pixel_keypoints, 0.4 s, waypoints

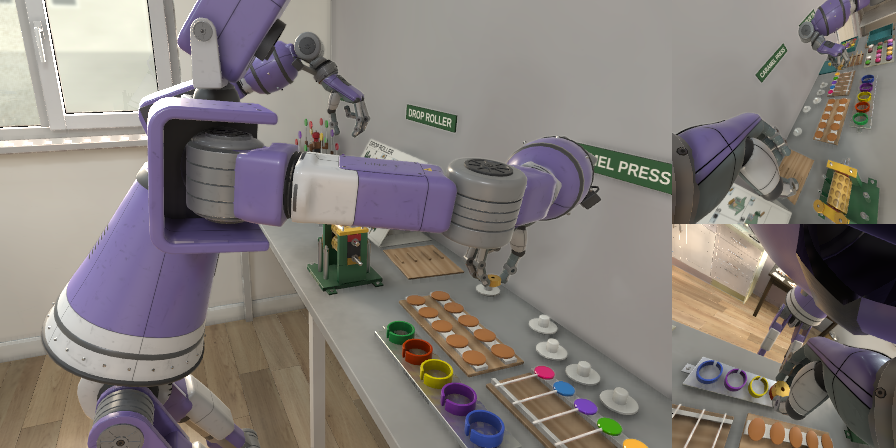R 275 91 824, -1 94 35, -100 3 -9, 19, tips 15 31 124, 24 65 125, 6 65 124, -10 42 56. L 26 -237 1202, -1 94 35, -94 -12 31, 34, tips 15 -22 124, 24 -71 125, 6 -71 125, -10 -40 66. Base. Camera 592, 1 -94 -35

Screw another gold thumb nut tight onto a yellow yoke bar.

R665478500663575499649576501t502515495i499492497m500493497r500500501 L510286501499359501519361501t500500500i500500500m500499500r500500499 B494544499
